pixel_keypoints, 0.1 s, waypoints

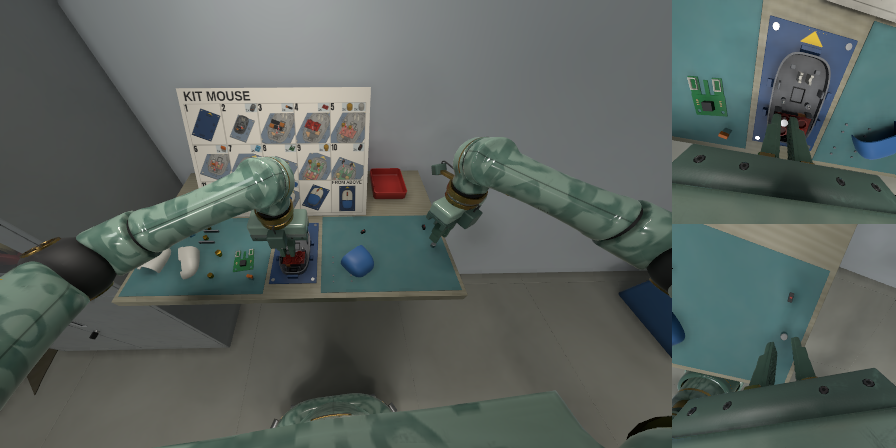R 250 25 542, 0 63 78, 86 -40 33, 22. L -113 63 525, 0 63 78, 100 -2 1, 10. Base. Head -6 51. Camera 487, 0 -63 -77

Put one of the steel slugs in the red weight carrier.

R623461502596519501608509501 L441489499459538499443538499 B500500500 E499497
